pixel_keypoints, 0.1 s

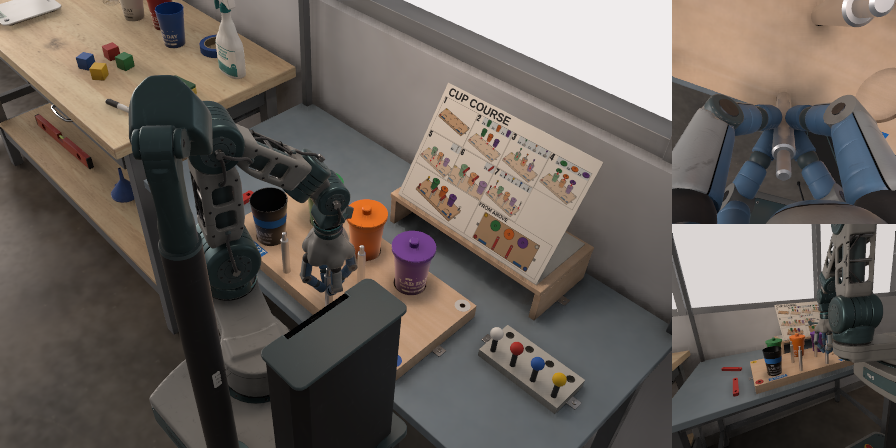R -16 131 1558, 0 74 67, 33 64 -70, 13, tips 0 -16 156, 15 0 156, 0 16 156, -16 0 157. Base. Camera 1226, 0 -74 -68

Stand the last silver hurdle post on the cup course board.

R492529500491583497493592503t500499500i500500500m500500500r500500500
